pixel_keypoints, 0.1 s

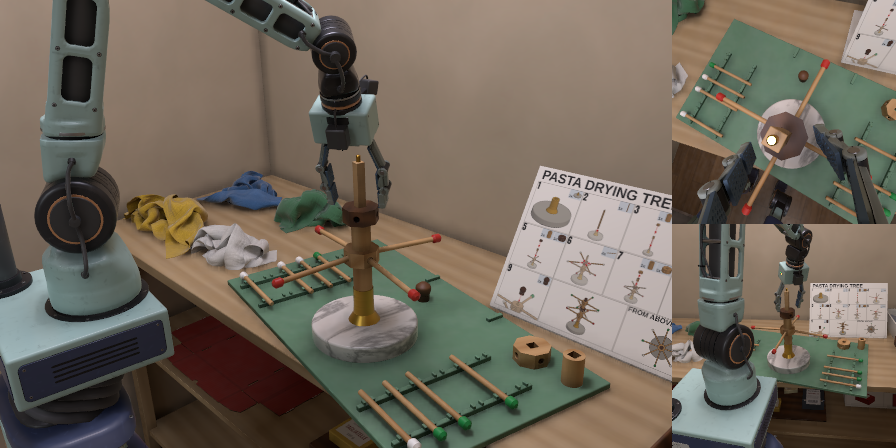R 36 -52 1178, 15 75 65, 95 8 -31, 78. Base. Camera 700, -5 -92 -38

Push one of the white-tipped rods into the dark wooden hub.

R501355501488441501538453487 B500500500
